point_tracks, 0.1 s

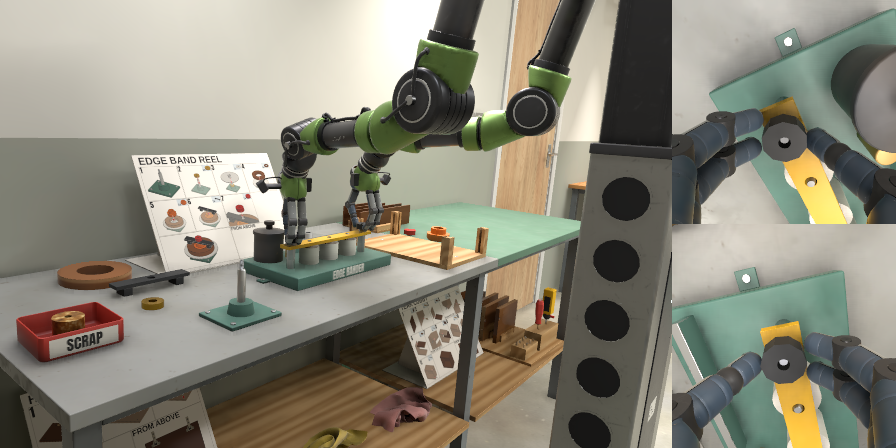R 70 -3 1437, -5 98 20, 66 18 -73, 30, tips 0 -24 146, 12 23 147, -12 23 146. L -103 26 1243, -5 98 20, -33 -20 92, 30, tips 0 24 146, 12 -23 147, -12 -23 147. Base. Camera 380, 5 -98 -19
0: (364.1, 176.8, 1.413)
1: (354.7, 220.2, 1.455)
2: (368.0, 223.6, 1.419)
3: (0.000, -0.024, 0.146)
4: (0.012, 0.023, 0.147)
5: (-0.012, 0.023, 0.146)
10: (292.3, 182.2, 1.220)
11: (287.5, 231.8, 1.266)
12: (293.1, 236.7, 1.220)
13: (0.000, 0.024, 0.146)
14: (0.012, -0.023, 0.147)
15: (-0.012, -0.023, 0.147)
base: (0.000, 0.000, 0.000)

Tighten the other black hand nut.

0: (363.7, 177.1, 1.414)
1: (357.1, 221.2, 1.448)
2: (364.8, 223.1, 1.427)
3: (0.000, -0.016, 0.144)
4: (0.012, 0.017, 0.145)
5: (-0.012, 0.018, 0.145)
10: (292.0, 182.5, 1.220)
11: (288.4, 233.1, 1.257)
12: (291.5, 235.9, 1.231)
13: (0.000, 0.005, 0.138)
14: (0.012, -0.009, 0.142)
15: (-0.012, -0.009, 0.142)
